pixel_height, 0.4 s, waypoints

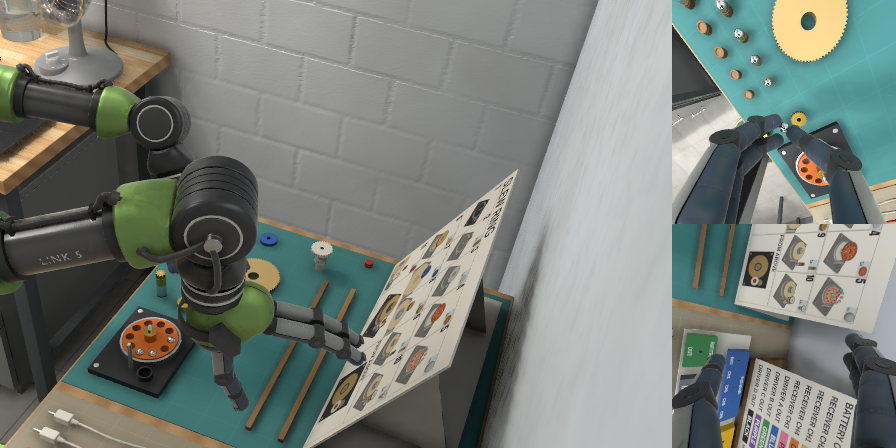R 23 620 512, 62 78 5, 78 -62 5, 126, tips 0 -75 146, 12 74 147, -12 74 147. L -152 782 839, -4 100 7, 57 8 -82, 3, tips 0 11 146, 12 -11 148, -12 -7 146. Camera 854, 7 62 78, 99 -11 0

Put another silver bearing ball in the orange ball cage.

R293373234i500500500m500500500 L162319069504490501497t500497499i500505498m500500500
